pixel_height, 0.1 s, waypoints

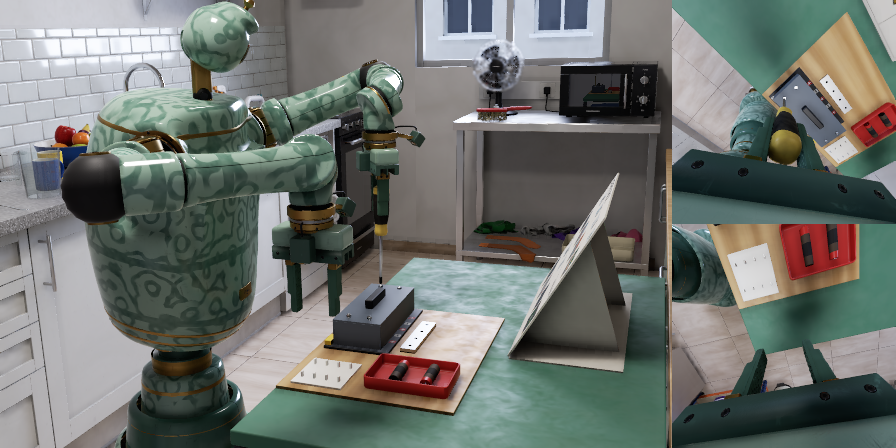R -43 391 1094, 0 100 1, 92 0 -39, 50. L 77 341 1519, -1 100 -2, 21 -1 -98, 29. Base. Camera 568, -1 24 97, 100 3 0

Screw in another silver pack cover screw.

R315303178 L379206227502420501471 B500500500
